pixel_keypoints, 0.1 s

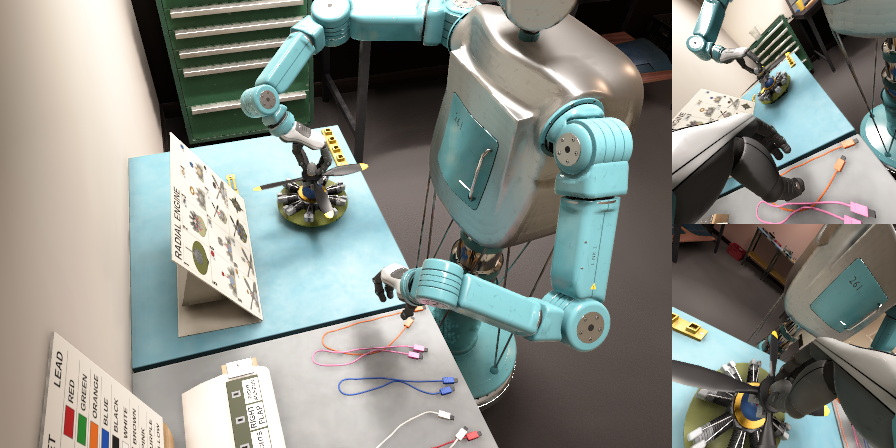R -61 -142 1270, 1 69 72, 100 5 -6, 15, tips 16 32 124, 21 62 125, 4 63 125. L 121 162 1024, -1 69 72, 53 62 -58, 40, tips 15 -19 124, 21 -74 126, 4 -74 125. Base. Camera 962, 2 -69 -72

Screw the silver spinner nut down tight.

R472355500472412502478416497t501517494i499490497m501494498 L565562500t500500500i500500500m500500500 B500500500
